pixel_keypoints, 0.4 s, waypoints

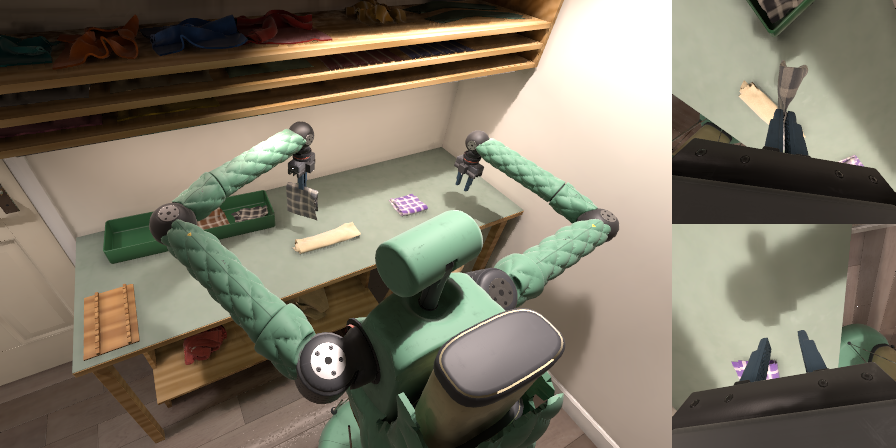R 541 -166 1563, -4 74 67, 52 59 -62, 39. L -125 -145 1363, -4 74 68, 49 -58 66, 5. Base. Camera 1045, 4 -74 -68

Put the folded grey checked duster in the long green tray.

R633405500 L423397498430435500422441497 B500500500
